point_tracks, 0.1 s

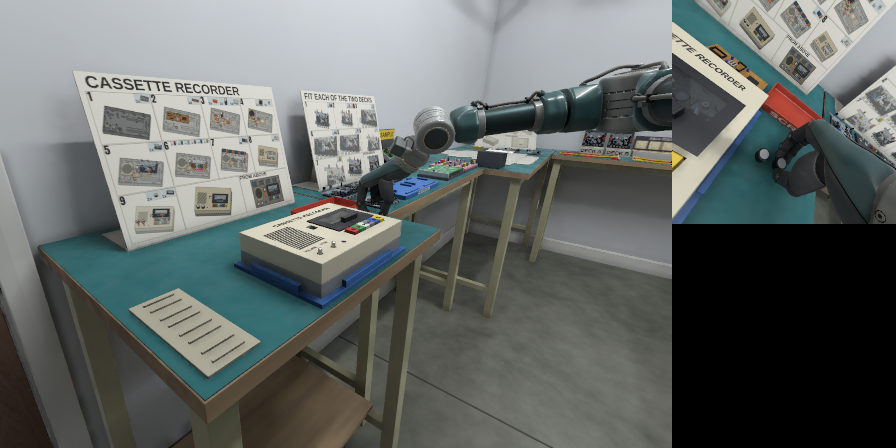R 84 -13 727, -4 94 33, -80 -22 56, 11, tips 15 33 124, 23 60 125, 7 59 125, -10 43 56, -22 41 51. Base. Camera 253, 3 -94 -34
0: (377.0, 163.0, 0.688)
1: (378.8, 218.5, 0.719)
2: (366.8, 215.5, 0.736)
3: (0.015, 0.033, 0.124)
4: (0.023, 0.060, 0.125)
5: (0.007, 0.059, 0.125)
6: (-0.010, 0.043, 0.056)
7: (-0.022, 0.041, 0.051)
base: (0.000, 0.000, 0.000)

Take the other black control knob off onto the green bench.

0: (377.1, 166.2, 0.690)
1: (376.7, 220.9, 0.724)
2: (368.9, 218.8, 0.735)
3: (0.018, 0.057, 0.115)
4: (0.021, 0.047, 0.120)
5: (0.006, 0.048, 0.119)
6: (-0.010, 0.044, 0.055)
7: (-0.021, 0.041, 0.051)
